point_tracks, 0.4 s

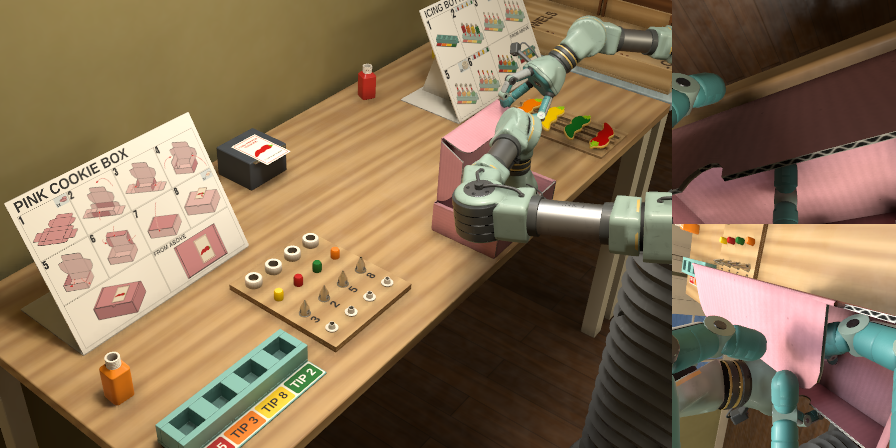R 360 -237 1870, -73 68 -1, 50 55 67, 27, tips 0 -21 132, 21 13 135, -16 10 132. L 371 8 1868, 6 80 59, -53 53 -66, 77, tips 0 46 146, 43 -25 147, -39 -20 146. Base. Camera 1123, 1 -81 -59
0: (546.1, 72.8, 1.871)
1: (500.8, 104.3, 1.854)
2: (509.1, 118.3, 1.885)
3: (0.000, -0.021, 0.132)
4: (0.021, 0.013, 0.135)
5: (-0.016, 0.010, 0.132)
10: (513.5, 179.5, 1.797)
11: (501.0, 239.0, 1.836)
12: (519.3, 214.8, 1.900)
13: (0.000, 0.046, 0.146)
14: (0.043, -0.025, 0.147)
15: (-0.039, -0.020, 0.146)
base: (0.000, 0.000, 0.000)

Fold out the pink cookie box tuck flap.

0: (543.5, 67.2, 1.869)
1: (500.0, 102.4, 1.860)
2: (508.1, 112.8, 1.875)
3: (0.000, -0.021, 0.133)
4: (0.010, -0.004, 0.121)
5: (-0.016, 0.021, 0.135)
10: (512.1, 183.5, 1.802)
11: (498.8, 245.5, 1.834)
12: (520.6, 216.4, 1.910)
13: (0.000, 0.056, 0.148)
15: (-0.052, -0.031, 0.147)
